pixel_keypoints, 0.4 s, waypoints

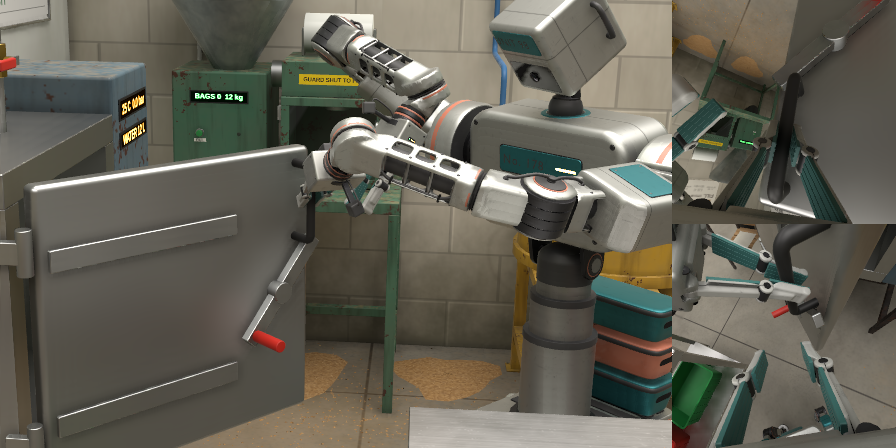R 51 -45 2069, -50 86 -9, -48 -19 85, 50. L -52 -49 2048, -33 33 88, -92 8 -37, 16. Camera 1592, 2 -97 -26

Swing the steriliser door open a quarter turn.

R554388500533469500516460500 L507436479482471482492470479
